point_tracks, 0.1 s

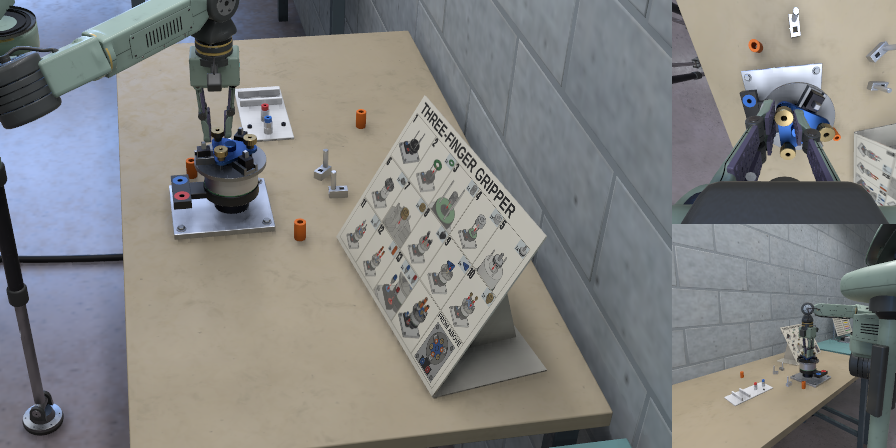R -210 -171 1922, -2 82 57, 100 -3 8, 23. Base. Camera 1139, 3 -81 -58
0: (213.8, 65.1, 1.853)
1: (204.3, 126.5, 1.920)
2: (228.5, 126.1, 1.924)
base: (0.000, 0.000, 0.000)

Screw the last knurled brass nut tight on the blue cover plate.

0: (213.8, 65.2, 1.855)
1: (203.2, 123.1, 1.932)
2: (229.9, 129.3, 1.917)
